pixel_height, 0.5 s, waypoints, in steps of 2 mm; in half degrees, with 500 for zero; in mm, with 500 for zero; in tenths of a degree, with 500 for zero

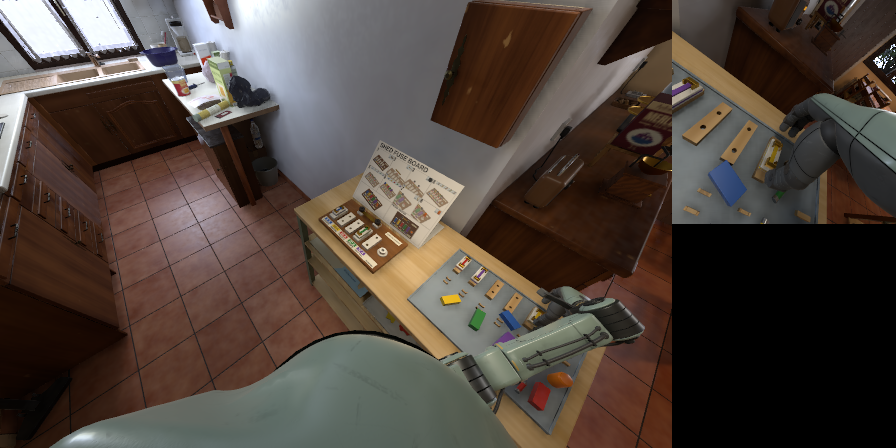R 660 719 248, 0 100 0, 77 0 63, 74, tips 20 9 148, 30 102 150, 8 103 149, -13 48 80. Base. Camera 1614, 0 76 65, 100 0 0

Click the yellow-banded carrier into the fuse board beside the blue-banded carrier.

R537314431500501501501t500500500i500500500m500501500r500500499 B501500500
